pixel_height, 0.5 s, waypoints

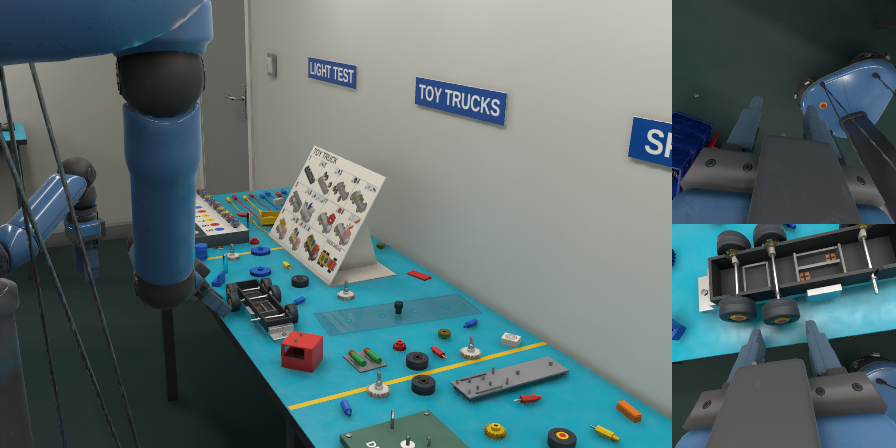R -253 645 1396, 61 74 30, 44 0 -90, 52. L -549 577 1416, 0 100 0, 63 0 -77, 52. Base. Camera 668, 0 31 95, 100 -1 0

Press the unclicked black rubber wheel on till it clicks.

R217303023500500500461 L086270091 B500500500
